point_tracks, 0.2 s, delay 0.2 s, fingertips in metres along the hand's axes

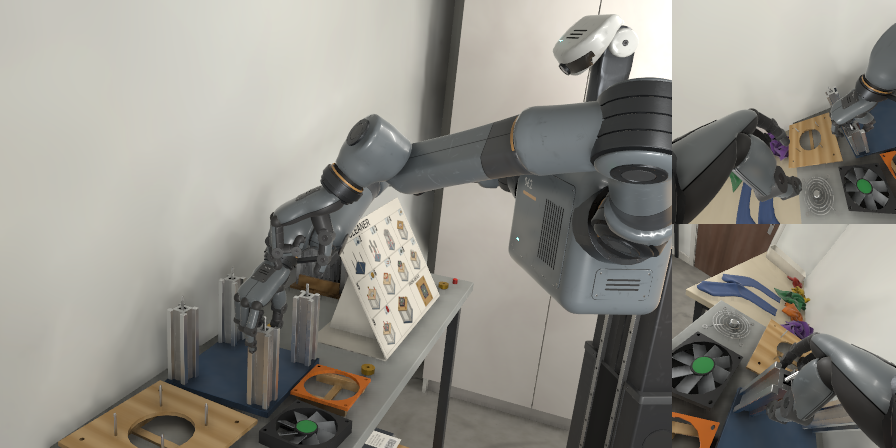R -137 208 1167, -8 95 29, -60 19 -78, 31, tips 17 13 123, 26 79 125, 6 44 74, -13 40 66. L -59 62 966, -6 95 30, 99 9 -7, 31, tips 17 -13 124, 26 -79 125, 6 -43 74, -13 -40 67. Base. Camera 697, 6 -95 -29
0: (263.2, 275.3, 1.133)
1: (269.9, 331.7, 1.187)
2: (250.5, 340.8, 1.147)
3 thumb: (0.017, 0.013, 0.123)
4 index: (0.026, 0.079, 0.125)
5 middle: (0.006, 0.044, 0.074)
6 ring: (-0.013, 0.040, 0.066)
10: (299.7, 187.2, 0.930)
11: (312.8, 265.4, 0.964)
12: (279.4, 262.3, 0.968)
13 thumb: (0.017, -0.013, 0.124)
14 index: (0.026, -0.079, 0.125)
15 middle: (0.006, -0.043, 0.074)
16 ring: (-0.013, -0.040, 0.067)
base: (0.000, 0.000, 0.000)

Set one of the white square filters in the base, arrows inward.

0: (263.5, 263.3, 1.126)
1: (270.2, 320.5, 1.181)
2: (250.6, 329.3, 1.141)
3 thumb: (0.017, 0.014, 0.123)
10: (299.7, 187.2, 0.931)
11: (312.8, 265.3, 0.964)
12: (279.5, 262.2, 0.968)
13 thumb: (0.016, -0.013, 0.124)
15 middle: (0.006, -0.044, 0.074)
